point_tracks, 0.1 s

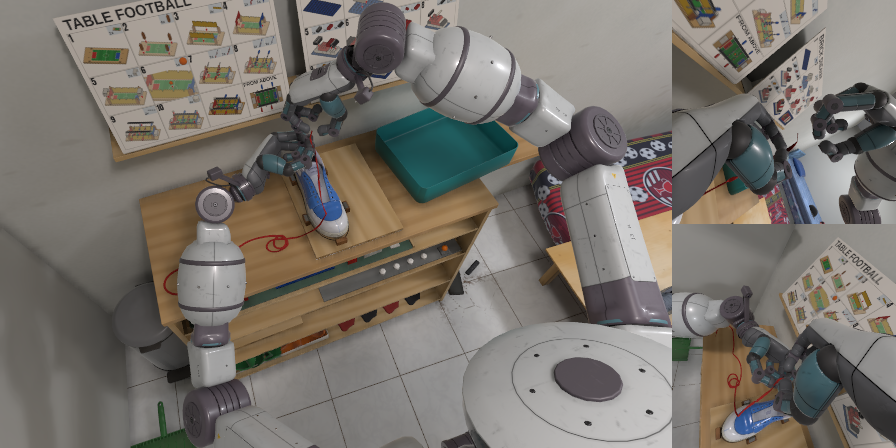R -45 -193 882, 0 54 84, -96 -23 15, 5, tips 24 40 133, 27 76 135, 8 54 93. L -45 -164 933, 99 -6 -11, -1 84 -55, 0, tips 25 -51 133, 28 -66 135, 9 -56 79. Base. Camera 1826, 0 -54 -84
0: (311.1, 84.0, 0.782)
1: (319.2, 132.2, 0.881)
2: (308.1, 129.8, 0.884)
3: (0.024, 0.040, 0.133)
4: (0.027, 0.076, 0.135)
5: (0.008, 0.054, 0.093)
10: (262.0, 153.3, 0.947)
11: (314.5, 152.3, 0.928)
12: (314.8, 145.6, 0.939)
13: (0.025, -0.051, 0.133)
14: (0.028, -0.066, 0.135)
15: (0.009, -0.056, 0.079)
base: (0.000, 0.000, 0.000)

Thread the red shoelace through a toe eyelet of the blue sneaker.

0: (311.2, 83.9, 0.782)
1: (319.3, 132.1, 0.881)
2: (308.2, 129.8, 0.884)
4: (0.026, 0.076, 0.135)
5: (0.008, 0.055, 0.093)
13: (0.025, -0.058, 0.129)
14: (0.029, -0.059, 0.131)
15: (0.009, -0.055, 0.079)
